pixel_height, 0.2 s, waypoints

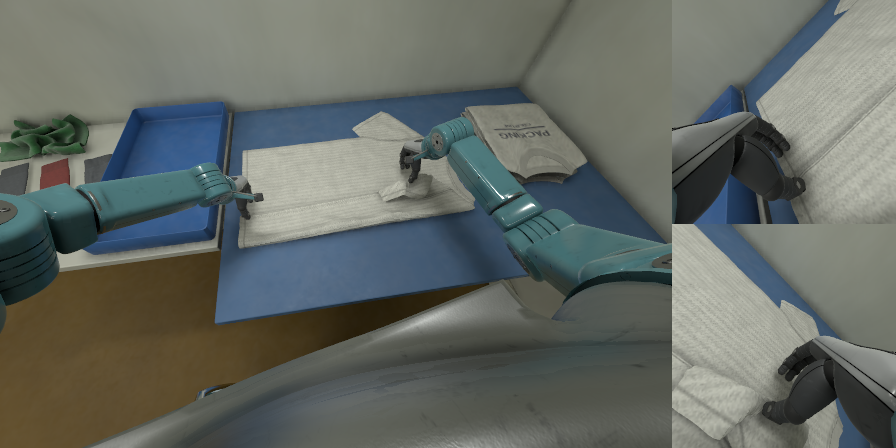R 218 566 541, 1 100 -6, -18 6 98, 45, tips 15 17 125, 21 76 125, 4 77 125. L -249 578 419, 1 100 -6, 17 -6 -98, 44, tips 15 -17 124, 21 -76 125, 4 -76 125. Base. Head -20 58. Camera 610, 0 85 53, 100 0 0

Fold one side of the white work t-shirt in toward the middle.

R405159071501500500501t500500500i500500500m500500500 L245193053501500500501t500501500i500499500m501500499 E499499
